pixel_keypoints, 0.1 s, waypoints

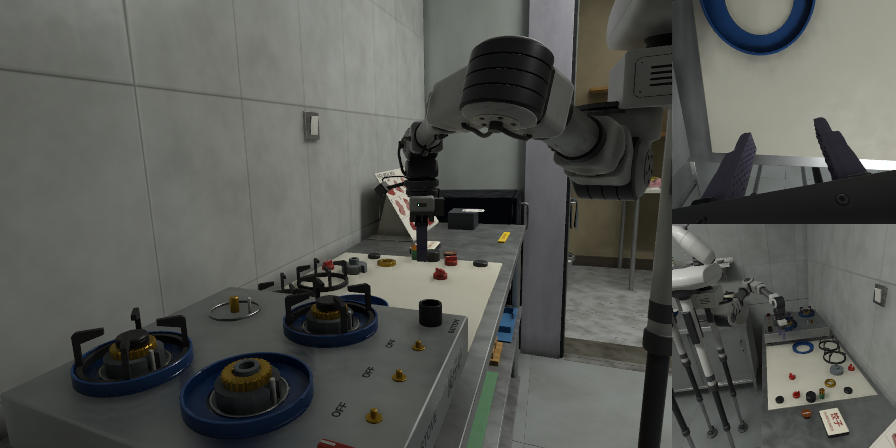R 180 58 898, 4 98 17, 18 -17 97, 58. Base. Camera 372, -5 -98 -18

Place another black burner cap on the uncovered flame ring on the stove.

R598460572599546573597534568 B500501500
